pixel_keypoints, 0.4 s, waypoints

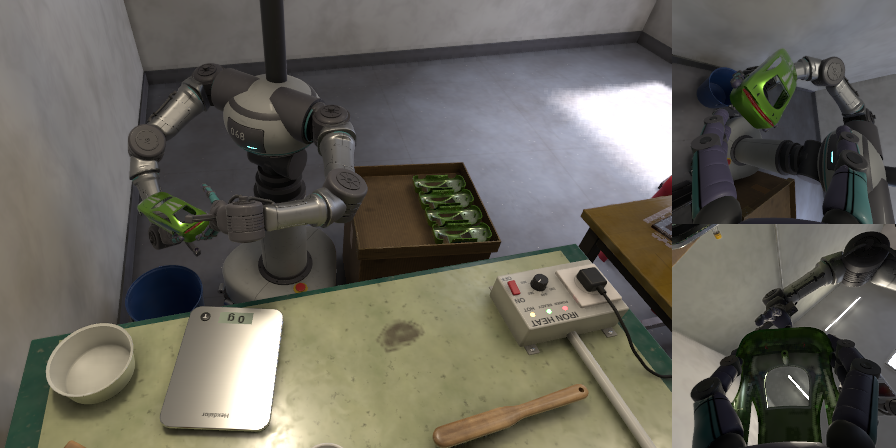R -296 9 972, 64 -10 -76, 60 -56 57, 64, tips 0 -38 96, 8 37 96, -8 38 97. L -258 -22 906, -63 -10 77, 6 -99 -9, 83, tips 0 50 96, 8 -50 96, -8 -50 97. Camera 1491, 3 -71 -70

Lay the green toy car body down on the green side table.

R337512499346519505371491496t500538492i500473497m500466496 L381464492371437520353509483t500500500i500500500m500500500
